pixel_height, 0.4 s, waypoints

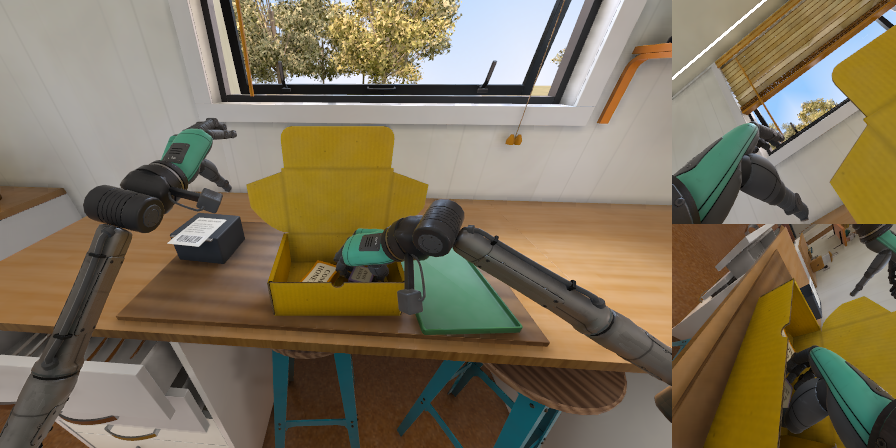R 53 351 381, 10 91 41, -95 -4 32, 42, tips 15 18 124, 21 75 125, 4 75 125, -13 68 122, -27 71 109. L -223 149 502, 15 47 87, -7 88 -46, 96, tips 15 8 124, 21 -102 125, 4 -103 125, -13 -103 122, -27 -99 105. Base. Head 0 22. Camera 399, 0 51 86, 100 0 0

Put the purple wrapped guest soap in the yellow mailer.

R361274047500500500507t500496500i500504500m500504500r500504500l500504500 L227159250500500500501t500500500i500500500r500500500l499497498 B500500500 E500500
